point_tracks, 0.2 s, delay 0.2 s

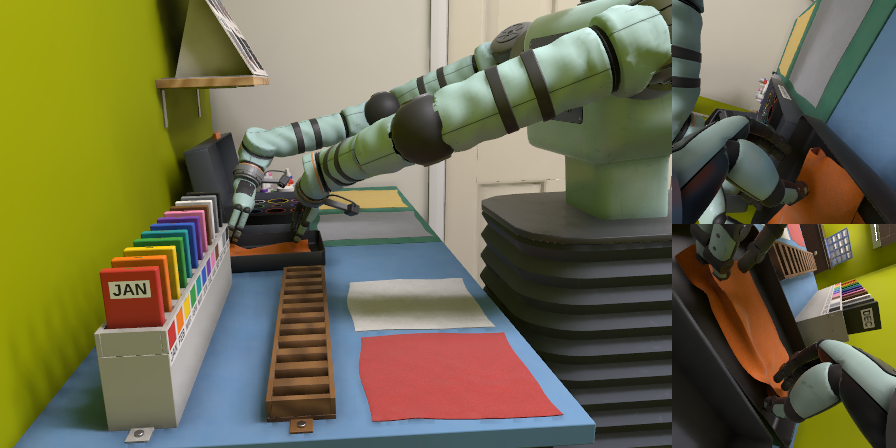R -212 23 1157, -34 91 22, 5 25 -97, 19, tips 13 24 105, 18 55 105, 3 55 105. L -78 17 1141, -35 84 40, 6 45 -89, 36, tips 12 -15 104, 18 -63 105, 4 -64 105. Base. Camera 345, -3 -97 -25
0: (251.1, 180.4, 1.131)
1: (234.4, 231.5, 1.176)
2: (232.1, 236.5, 1.138)
3: (0.013, 0.024, 0.105)
4: (0.018, 0.055, 0.105)
5: (0.003, 0.055, 0.105)
10: (316.7, 180.0, 1.093)
11: (296.9, 237.6, 1.117)
12: (296.9, 224.9, 1.166)
13: (0.012, -0.015, 0.104)
14: (0.018, -0.063, 0.105)
15: (0.004, -0.064, 0.105)
base: (0.000, 0.000, 0.000)

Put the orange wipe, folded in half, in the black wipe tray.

0: (250.4, 172.3, 1.128)
1: (233.6, 223.8, 1.173)
2: (231.3, 228.6, 1.135)
5: (0.003, 0.056, 0.105)
10: (316.8, 183.7, 1.076)
11: (297.9, 240.4, 1.112)
12: (297.7, 224.8, 1.159)
14: (0.018, -0.064, 0.105)
